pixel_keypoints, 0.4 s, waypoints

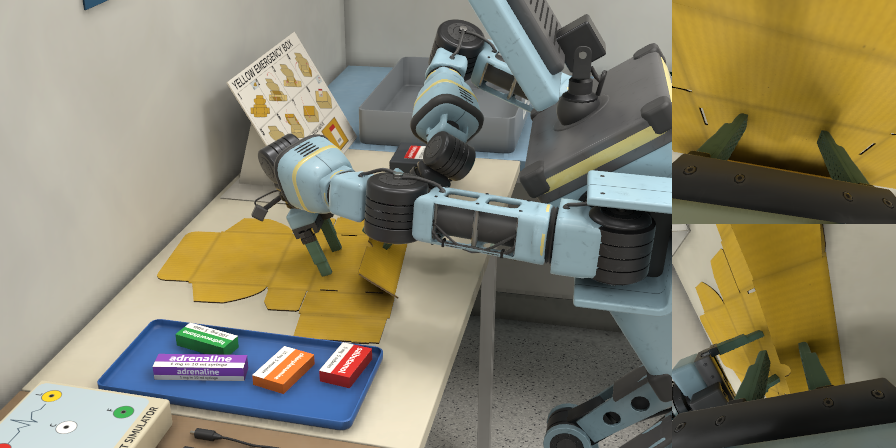R 80 20 1814, -58 67 46, 78 62 9, 38. L -11 61 1810, 40 86 33, 18 -43 89, 90. Base. Camera 1690, -4 -90 -42

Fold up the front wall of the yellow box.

R585433494534488495561517495 L468475504501535504488578502 B500500500
